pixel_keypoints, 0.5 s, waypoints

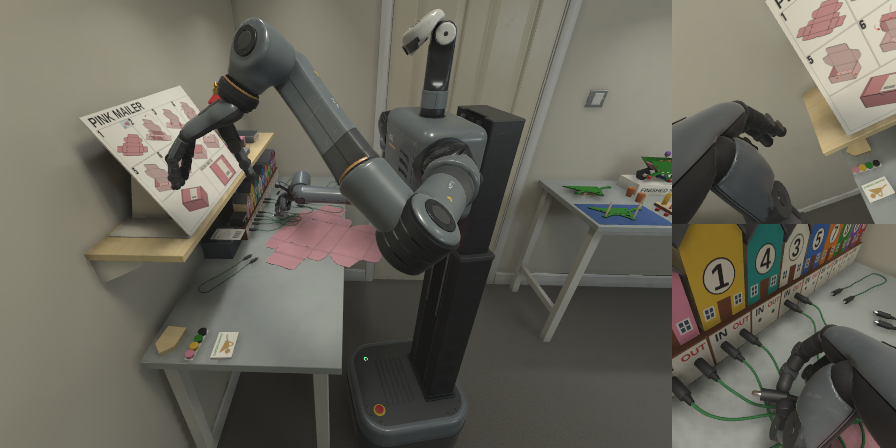R -255 -40 1448, -37 89 26, -29 -37 88, 0, tips 17 33 107, 25 54 110, 6 45 64, -14 43 56. L -216 -90 585, 0 86 51, 99 -8 13, 96, tips 17 13 122, 29 -106 123, 6 -107 125, -18 -107 121. Base. Camera 743, 0 -86 -51

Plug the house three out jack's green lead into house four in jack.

R450442523440477535441476529t501505498i500493496m500499501r500499501 L366320501 B500500501
